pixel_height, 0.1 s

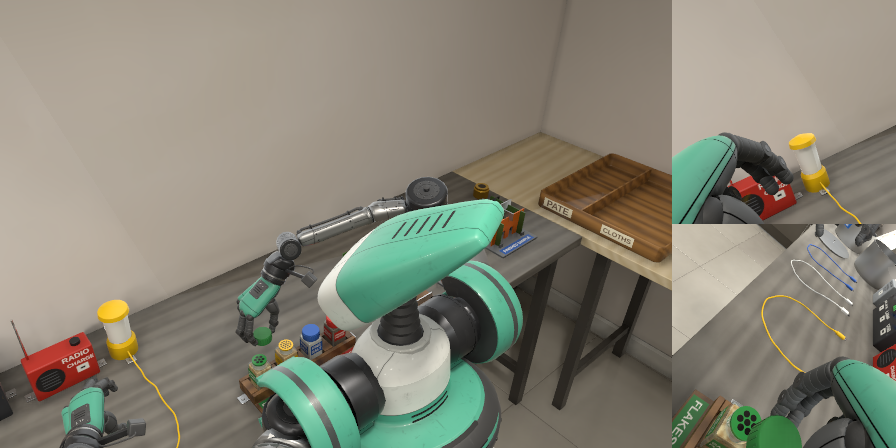R -177 975 998, 2 100 0, -77 1 -63, 36, tips 15 20 124, 23 71 126, 7 71 125, -10 43 56, -22 42 51. L -422 911 736, 8 80 60, 46 50 -73, 60, tips 15 -9 124, 24 -84 126, 6 -84 125, -10 -40 66, -22 -39 60. Base. Camera 1130, 0 56 83, 100 0 0

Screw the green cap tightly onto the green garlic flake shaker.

R260335153499463501485t502527493i498484496m499487496r500499500l500500500 L114407219500500500499t500500500i500500500m500500500r500500499l500500500 B500500500
